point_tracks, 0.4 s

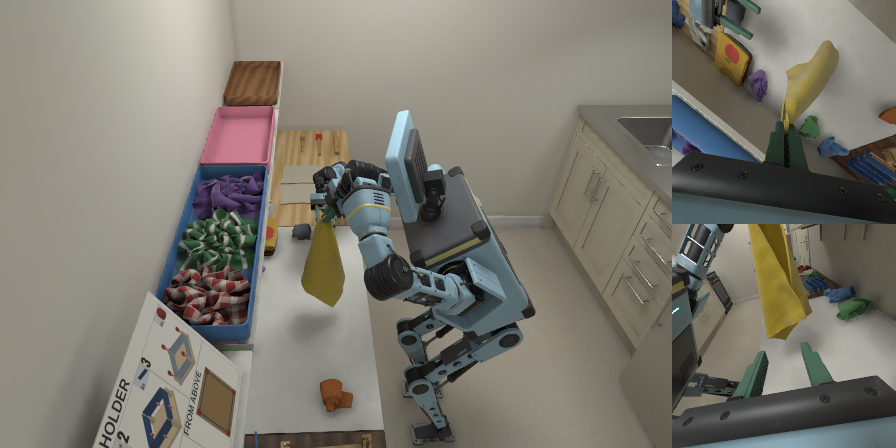R -36 -1 1777, 3 85 -52, -100 2 -3, 46. L -30 -19 1500, -47 58 67, 34 82 -47, 3. Base. Camera 1348, 2 -78 -62
0: (324.3, 195.5, 1.839)
1: (334.2, 222.6, 1.778)
2: (315.9, 223.0, 1.776)
10: (344.1, 192.5, 1.420)
11: (326.4, 220.0, 1.494)
12: (323.9, 213.8, 1.505)
base: (0.000, 0.000, 0.000)

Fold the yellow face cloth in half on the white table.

0: (324.3, 195.5, 1.839)
1: (334.2, 222.6, 1.778)
2: (316.0, 223.0, 1.776)
10: (344.3, 192.5, 1.419)
11: (326.6, 220.1, 1.494)
12: (323.9, 213.6, 1.505)
